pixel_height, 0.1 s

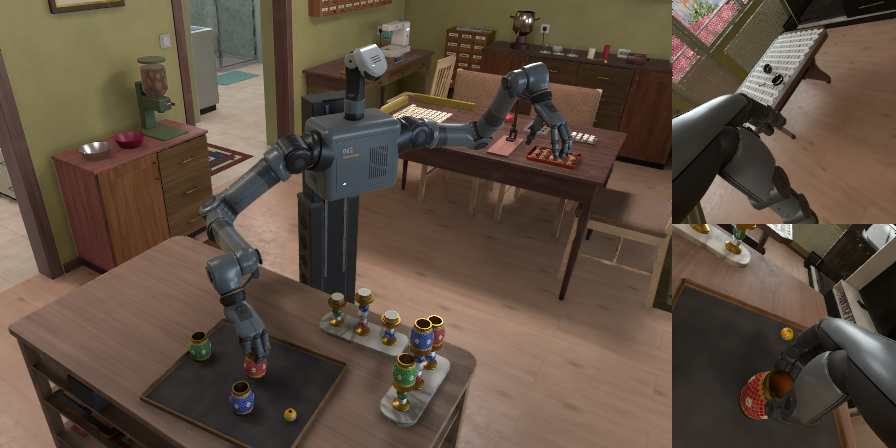R -188 924 997, 0 100 0, 62 0 -79, 32, tips 16 22 124, 26 70 125, 6 70 124, -13 40 62. L 652 571 1533, 0 100 0, -49 0 87, 96, tips 17 13 122, 29 -106 123, 6 -107 125, -18 -107 121. Camera 1020, 1 49 87, 100 -2 0

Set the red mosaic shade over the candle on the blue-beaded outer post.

R269342117500499500486t501513498i499493498m500494498r500500498 L543146449
